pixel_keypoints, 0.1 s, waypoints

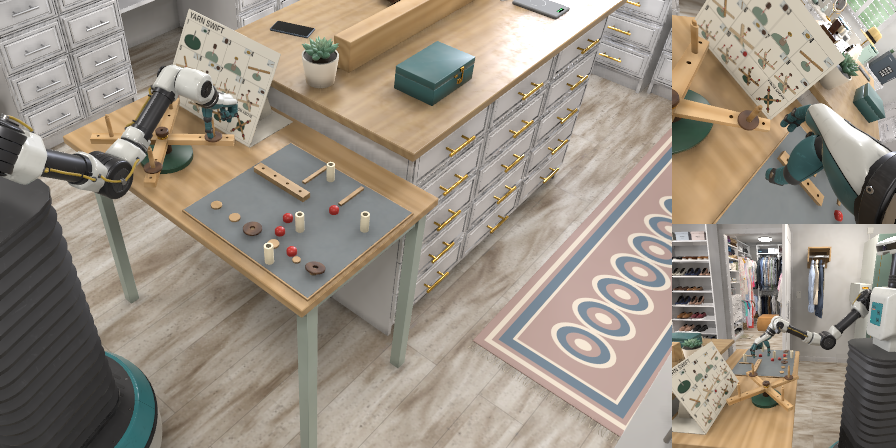R -327 -274 1904, -2 72 69, 39 -63 67, 72, tips 15 3 124, 24 90 126, 6 90 125, -10 40 66, -21 39 60. Base. Camera 2088, 2 -73 -69

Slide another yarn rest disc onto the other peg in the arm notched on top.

R382310492375380491396351493t500500500i500500500m500500500r500500500l500500500 B500499500
